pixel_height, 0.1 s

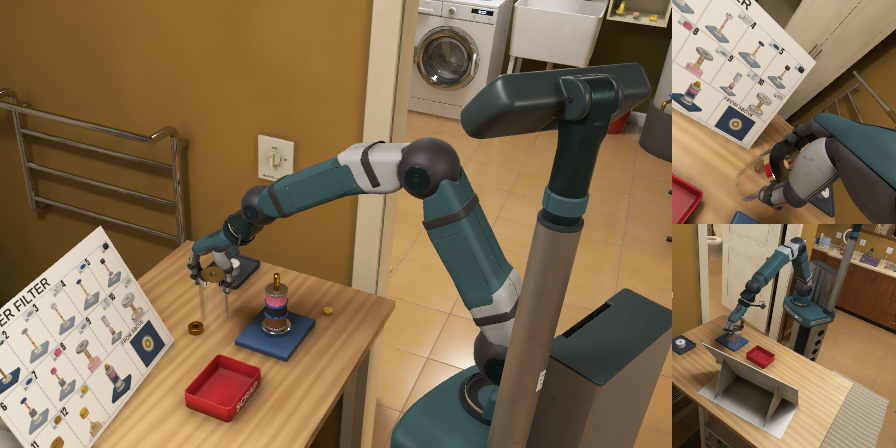R -211 842 1200, 1 100 0, -88 1 48, 52, tips 15 11 124, 22 79 126, 4 78 125. Base. Camera 1020, 3 50 87, 100 -5 0

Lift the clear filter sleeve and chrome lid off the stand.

R205302130500498501485t501518498i499488498m500494499
